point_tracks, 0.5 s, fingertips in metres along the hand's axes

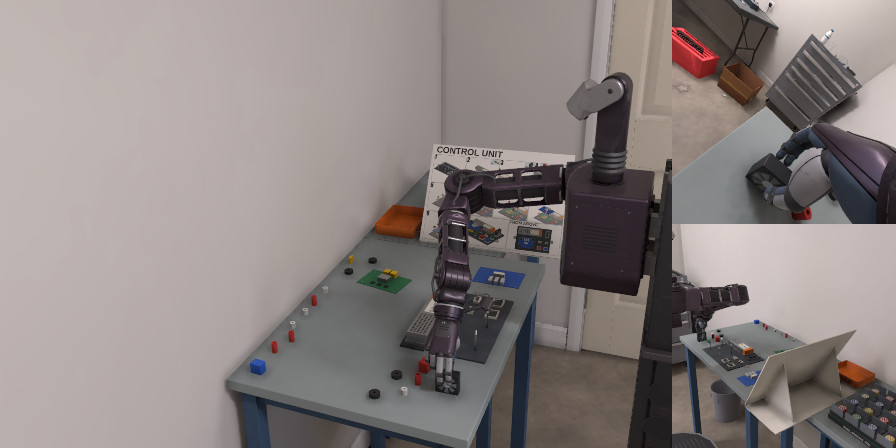R 237 318 1573, 6 91 41, -38 40 -83, 34, tips 12 16 104, 20 62 105, 5 63 105, -8 34 55, -18 33 50. Base. Camera 992, -5 -91 -41
0: (447.0, 324.4, 1.523)
1: (449.9, 365.5, 1.595)
2: (443.6, 379.9, 1.550)
3 thumb: (0.012, 0.016, 0.104)
4 index: (0.020, 0.062, 0.105)
5 middle: (0.005, 0.063, 0.105)
6 ring: (-0.008, 0.034, 0.055)
7 little: (-0.018, 0.033, 0.050)
base: (0.000, 0.000, 0.000)

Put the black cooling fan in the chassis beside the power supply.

0: (446.8, 329.3, 1.529)
1: (449.6, 370.0, 1.601)
2: (443.3, 384.5, 1.556)
4 index: (0.020, 0.063, 0.105)
5 middle: (0.006, 0.063, 0.105)
